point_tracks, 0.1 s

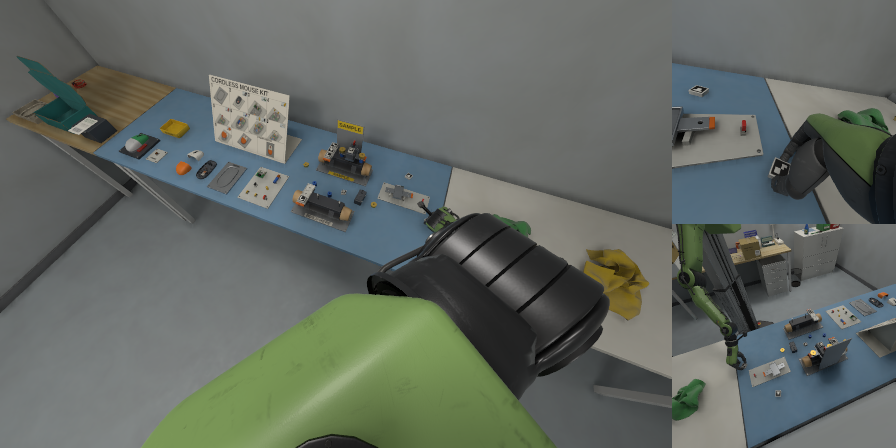R 396 -17 944, -13 27 95, 85 -46 24, 12, tips 15 27 124, 15 64 125, 7 44 68, -10 41 59. Base. Camera 842, 0 -48 -88
0: (446.1, 209.7, 0.829)
1: (426.2, 220.8, 0.940)
2: (431.9, 217.3, 0.948)
3: (0.015, 0.027, 0.124)
4: (0.015, 0.064, 0.125)
5: (0.007, 0.044, 0.068)
6: (-0.010, 0.041, 0.059)
base: (0.000, 0.000, 0.000)

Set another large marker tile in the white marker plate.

0: (449.8, 205.5, 0.803)
1: (430.4, 216.0, 0.917)
2: (434.1, 213.8, 0.921)
3: (0.016, 0.041, 0.120)
4: (0.017, 0.050, 0.121)
5: (0.007, 0.044, 0.065)
6: (-0.010, 0.042, 0.056)
